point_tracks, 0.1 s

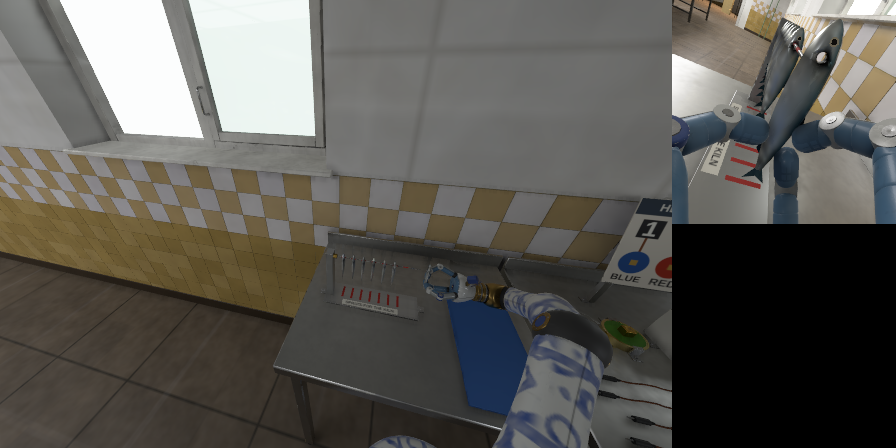R 289 186 739, -96 -17 21, 27 -46 85, 16, tips 0 -20 132, 11 9 130, -11 8 131. Base. Camera 1578, 0 -84 -54
0: (462.0, 287.9, 0.714)
1: (422.9, 283.2, 0.724)
2: (422.2, 275.9, 0.754)
3: (0.000, -0.020, 0.132)
4: (0.011, 0.009, 0.130)
5: (-0.011, 0.008, 0.131)
base: (0.000, 0.000, 0.000)

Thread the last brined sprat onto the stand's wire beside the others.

0: (457.2, 289.1, 0.721)
1: (418.6, 282.9, 0.738)
2: (418.2, 278.6, 0.756)
3: (0.000, -0.014, 0.129)
4: (0.009, 0.005, 0.128)
5: (-0.009, 0.004, 0.129)
